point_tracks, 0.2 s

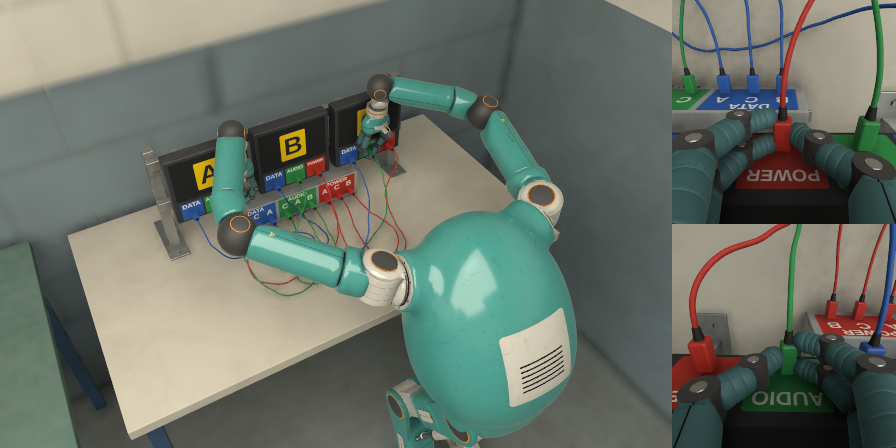R 109 -220 1784, -4 65 76, -83 40 -38, 6, tips 0 -8 144, 12 15 146, -12 14 146. L -267 -72 1643, -4 64 76, -90 31 -30, 7, tips 0 11 144, 12 -13 146, -12 -12 146. Base. Camera 2087, -2 -71 -70
0: (374.8, 119.1, 1.693)
1: (374.5, 148.7, 1.789)
2: (367.6, 151.6, 1.779)
3: (0.000, -0.008, 0.144)
4: (0.012, 0.015, 0.146)
5: (-0.012, 0.014, 0.146)
10: (235.1, 166.3, 1.551)
11: (234.6, 198.6, 1.639)
12: (243.8, 195.8, 1.647)
13: (0.000, 0.011, 0.144)
14: (0.012, -0.013, 0.146)
15: (-0.012, -0.012, 0.146)
base: (0.000, 0.000, 0.000)

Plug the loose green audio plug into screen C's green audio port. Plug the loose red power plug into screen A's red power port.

0: (373.6, 117.7, 1.701)
1: (372.4, 147.3, 1.797)
2: (367.0, 149.5, 1.789)
3: (0.000, 0.024, 0.122)
4: (0.012, -0.013, 0.132)
5: (-0.012, -0.014, 0.131)
10: (234.3, 164.8, 1.560)
11: (234.8, 196.4, 1.649)
12: (241.6, 194.3, 1.655)
13: (0.000, -0.020, 0.124)
14: (0.012, 0.014, 0.132)
15: (-0.012, 0.015, 0.131)
